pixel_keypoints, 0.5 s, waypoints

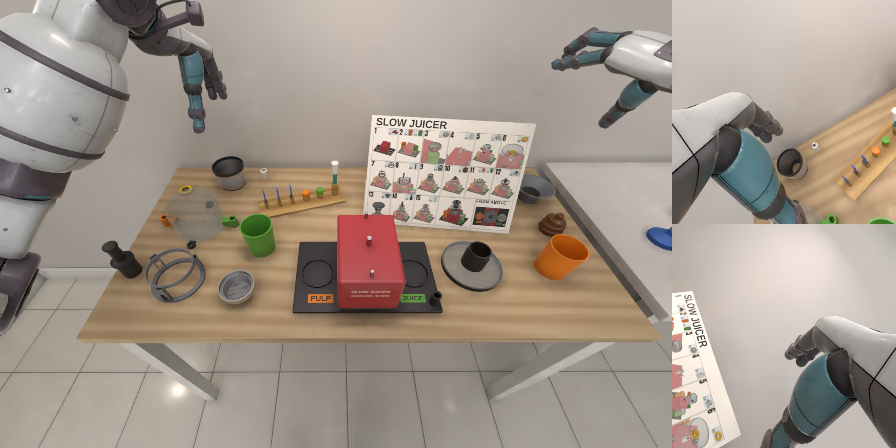R 477 -255 549, 9 -6 99, -58 -81 0, 119, tips 21 -14 152, 30 130 154, 6 130 154. L -265 -245 602, 0 67 74, 0 74 -67, 119, tips 22 14 152, 30 -130 154, 6 -130 154. Base. Head 0 48. Camera 642, 0 -67 -74

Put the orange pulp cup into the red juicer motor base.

R841316551813434453752361571t500500500i500500500m500500500 L351226500 B500500500 E500500
